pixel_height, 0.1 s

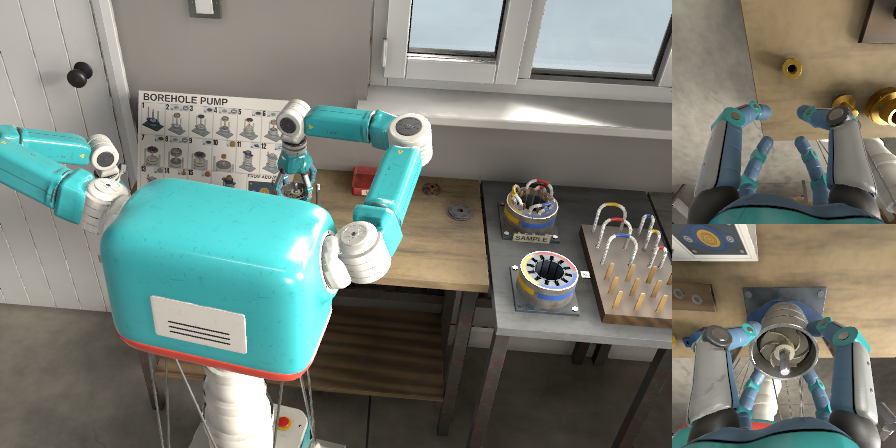R -86 1092 1421, -1 100 1, 63 1 -78, 67, tips 0 -40 123, 40 0 123, 0 40 123, -40 0 123. L -549 1187 1405, 0 100 -1, 80 0 61, 42, tips 0 28 123, 27 0 123, 0 -28 123, -27 0 123. Camera 1247, 1 65 76, 100 -2 0

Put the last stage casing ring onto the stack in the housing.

R295189154500499500501t500498500i502500500m500502500r498500500 L117220059500499500501t500500499i500500500m500500500r500500500
